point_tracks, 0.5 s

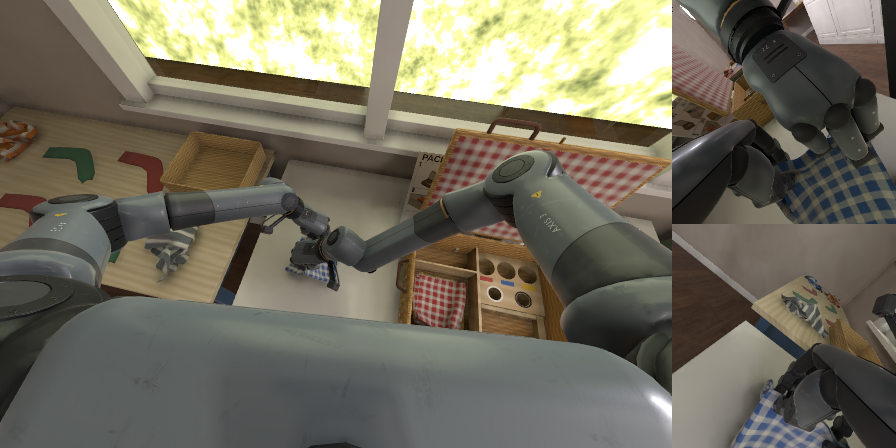R -86 127 749, 0 45 89, -97 -22 11, 0, tips 17 41 122, 24 57 124, 6 56 124, -14 43 56. L -61 46 791, 0 46 89, -97 -21 11, 0, tips 18 -41 122, 24 -56 125, 6 -55 123, -14 -43 56. Base. Head 6 63. Camera 1600, 0 -46 -89
0: (301.6, 251.4, 0.642)
1: (309.5, 266.1, 0.748)
2: (303.1, 264.5, 0.750)
3: (0.017, 0.041, 0.122)
4: (0.024, 0.057, 0.124)
5: (0.006, 0.056, 0.124)
6: (-0.014, 0.043, 0.056)
10: (312.5, 219.5, 0.685)
11: (312.6, 236.8, 0.792)
12: (318.7, 238.2, 0.790)
13: (0.018, -0.041, 0.122)
14: (0.024, -0.056, 0.125)
15: (0.006, -0.055, 0.123)
16: (-0.014, -0.043, 0.056)
base: (0.000, 0.000, 0.000)
head: (0.101, 1.098)

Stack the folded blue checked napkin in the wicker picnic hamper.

0: (299.4, 246.4, 0.606)
1: (308.3, 262.6, 0.712)
2: (301.5, 261.5, 0.713)
3: (0.022, 0.070, 0.107)
4: (0.023, 0.041, 0.117)
5: (0.006, 0.042, 0.116)
10: (309.6, 213.0, 0.650)
11: (310.1, 232.3, 0.757)
12: (316.6, 233.1, 0.755)
13: (0.022, -0.069, 0.108)
14: (0.023, -0.039, 0.117)
15: (0.006, -0.041, 0.116)
16: (-0.013, -0.042, 0.057)
